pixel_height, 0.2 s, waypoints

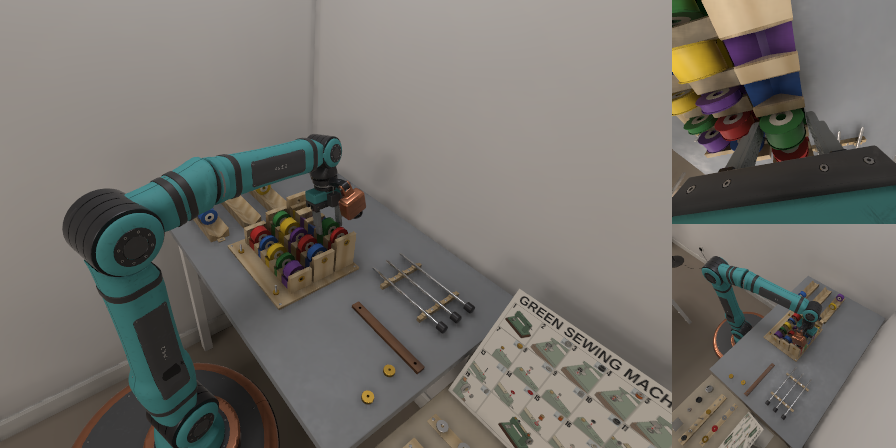R 23 700 907, 13 98 -16, 79 0 61, 61. Camera 811, 4 61 79, 100 -6 0

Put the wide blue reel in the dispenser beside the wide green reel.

R328221126500500500509
